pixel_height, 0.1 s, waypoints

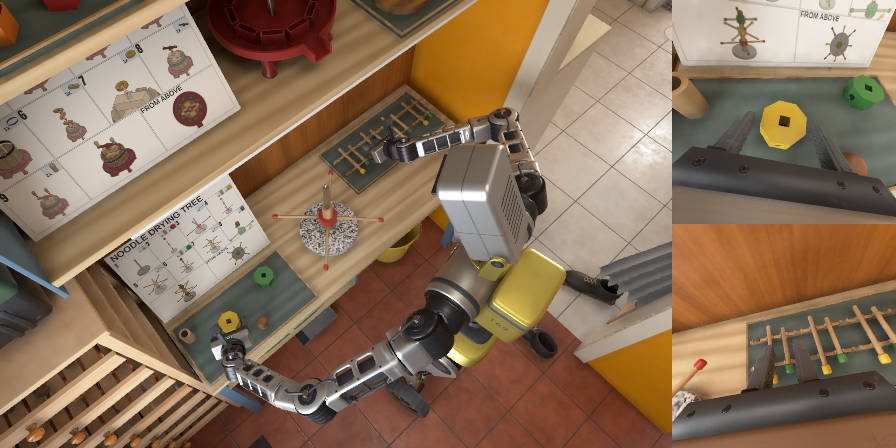R 90 1341 961, -50 64 58, 76 0 65, 26. L -354 1428 364, -29 64 71, 93 0 38, 78. Base. Camera 1471, -2 90 44, 100 2 0

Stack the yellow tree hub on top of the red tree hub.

R369144130 L228321032500501501500 B500500500
